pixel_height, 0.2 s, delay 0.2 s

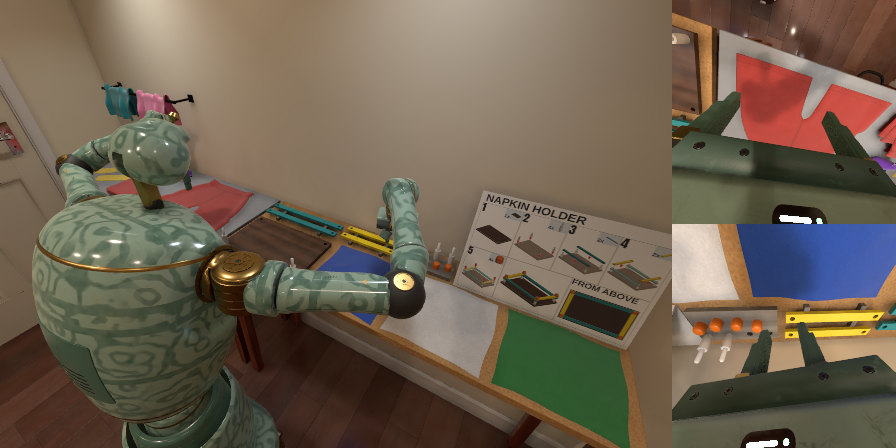R 182 575 743, 9 95 30, -95 -1 30, 36. L -574 497 980, 0 100 0, -88 0 47, 110. Base. Camera 687, 0 57 82, 100 0 0

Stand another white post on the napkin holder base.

R424242106501520499500 L176182190
